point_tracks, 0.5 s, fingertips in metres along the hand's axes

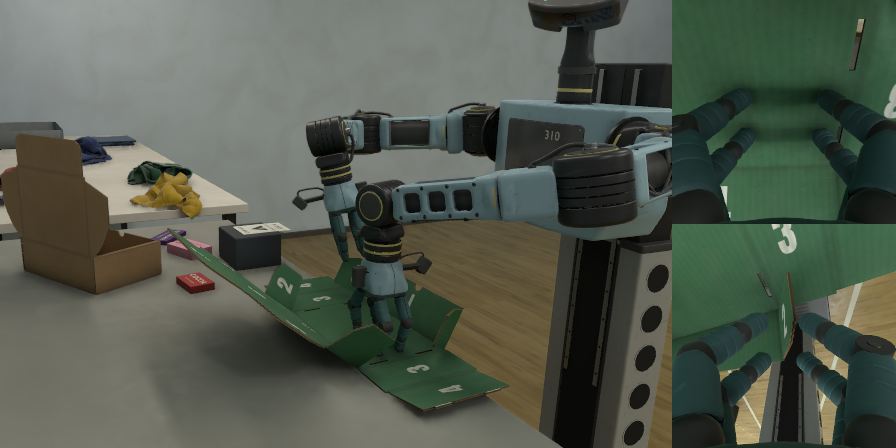R 32 49 1179, 22 96 19, -12 -16 98, 22, tips 19 -19 131, 19 19 131, -19 19 131, -19 -19 131. L 69 182 989, -2 97 24, 44 22 -87, 50, tips 18 33 131, 19 -33 131, -19 -33 131, -19 33 131. Base. Camera 1210, 2 -97 -24
0: (338.1, 188.1, 1.157)
1: (353.3, 250.9, 1.158)
2: (349.9, 246.4, 1.200)
3 thumb: (0.019, -0.019, 0.131)
4 index: (0.019, 0.019, 0.131)
5 middle: (-0.019, 0.019, 0.131)
6 ring: (-0.019, -0.019, 0.131)
10: (380.6, 264.9, 0.960)
11: (388.7, 344.6, 0.958)
12: (367.1, 328.0, 1.019)
13 thumb: (0.018, 0.033, 0.131)
14 index: (0.019, -0.033, 0.131)
15 middle: (-0.019, -0.033, 0.131)
16 ring: (-0.019, 0.033, 0.131)
base: (0.000, 0.000, 0.000)

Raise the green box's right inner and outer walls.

0: (323.8, 189.9, 1.320)
1: (339.5, 238.0, 1.261)
2: (328.7, 246.4, 1.301)
3 thumb: (0.019, -0.023, 0.131)
4 index: (0.019, 0.023, 0.131)
5 middle: (-0.019, 0.023, 0.131)
6 ring: (-0.019, -0.023, 0.131)
10: (380.0, 271.6, 0.961)
11: (389.1, 351.9, 0.957)
12: (365.8, 333.4, 1.022)
13 thumb: (0.019, 0.035, 0.131)
14 index: (0.019, -0.036, 0.131)
15 middle: (-0.019, -0.036, 0.131)
16 ring: (-0.019, 0.036, 0.132)
